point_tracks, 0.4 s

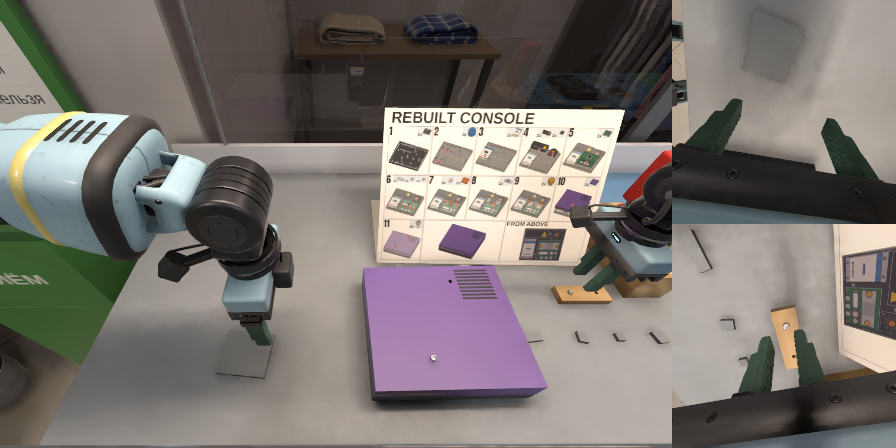R 437 92 525, 0 68 73, -1 -73 68, 23. L -99 121 445, 0 67 74, -1 -74 67, 85. Base. Head 0 47. Camera 521, 0 -68 -74
0: (638.2, 230.5, 0.437)
1: (594.3, 287.1, 0.510)
2: (580.2, 266.1, 0.539)
10: (250.8, 257.3, 0.356)
11: (272.1, 274.7, 0.481)
12: (261.9, 341.1, 0.410)
base: (0.000, 0.000, 0.000)
head: (0.001, 0.829)

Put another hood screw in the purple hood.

0: (629.3, 238.9, 0.452)
1: (587.4, 292.2, 0.526)
2: (574.3, 271.4, 0.555)
10: (250.6, 257.3, 0.356)
11: (272.0, 274.7, 0.480)
12: (261.7, 341.2, 0.410)
